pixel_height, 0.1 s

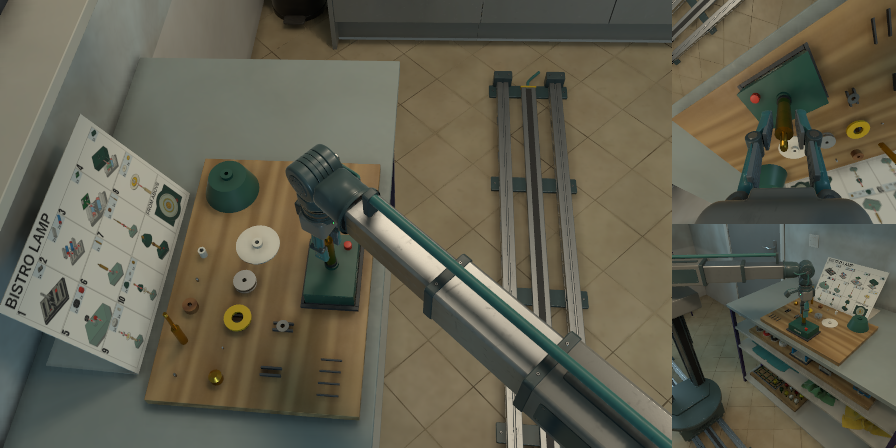R -103 1076 626, 0 100 0, -55 0 -84, 29. Base. Camera 1218, -7 85 53, 100 8 0

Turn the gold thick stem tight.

R327244143500435500500 B500500500
